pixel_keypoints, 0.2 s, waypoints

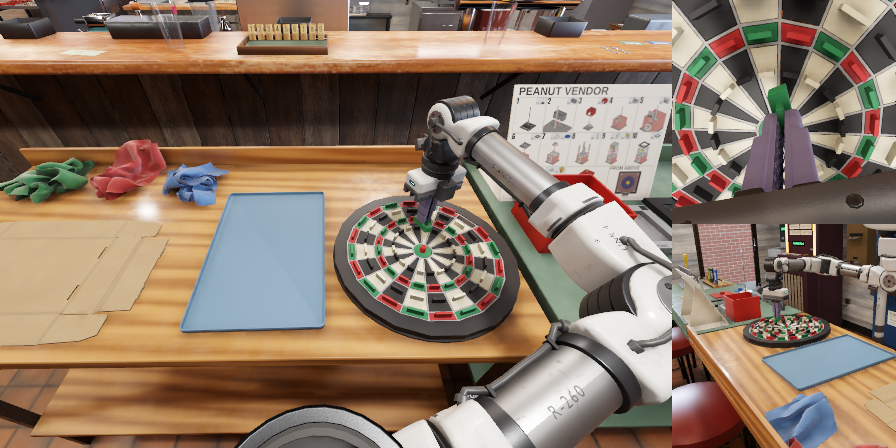R 197 -17 649, -1 72 69, 91 -28 31, 4. Base. Camera 526, 0 -72 -69

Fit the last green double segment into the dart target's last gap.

R626412538607480535613477534
